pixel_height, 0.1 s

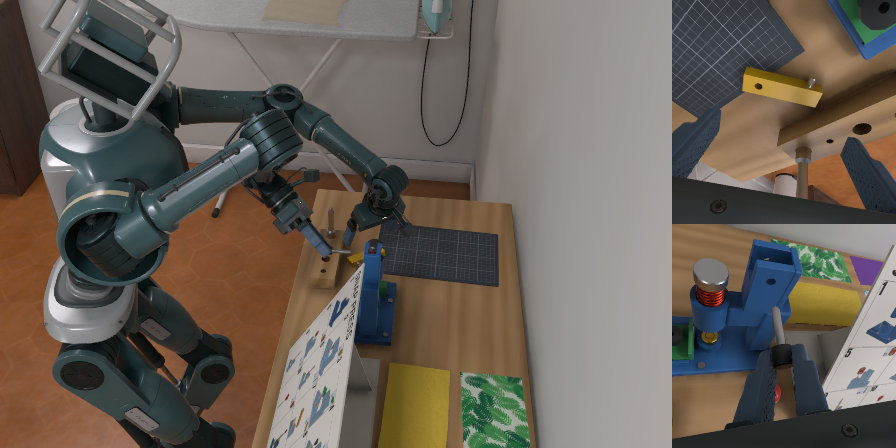R -17 967 1167, 65 62 -44, -10 -50 -86, 15. L 83 1072 1356, -17 92 35, -88 2 -48, 104. Base. Camera 1173, 0 61 79, 100 -1 0

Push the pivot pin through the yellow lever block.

R324249206500500500485 L371243070505502501500 B500500500
